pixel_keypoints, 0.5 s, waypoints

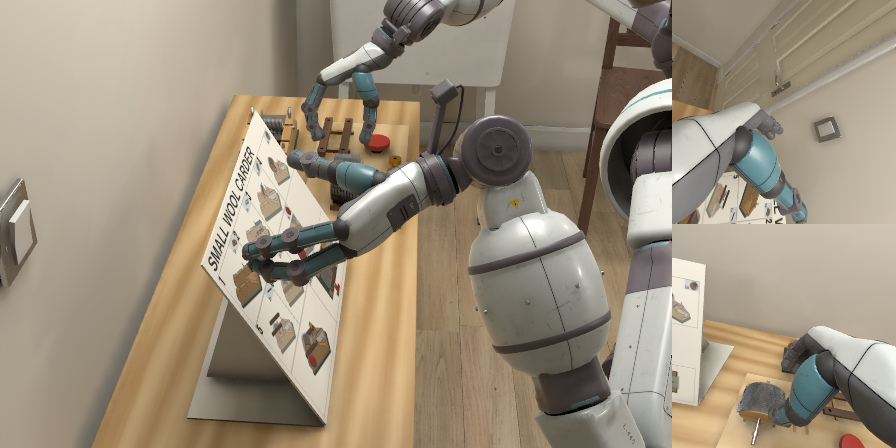R 9 -167 1680, -5 97 23, -97 -10 23, 68, tips 21 14 153, 30 102 154, 5 102 155. L -64 -20 1065, -92 -8 39, 30 -79 54, 119, tips 21 13 152, 30 -130 154, 6 -130 154. Base. Camera 923, 0 -83 -55

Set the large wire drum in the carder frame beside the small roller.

R516269492537371495489367487t500500500i500501500m500499500 L540483500 B500500500
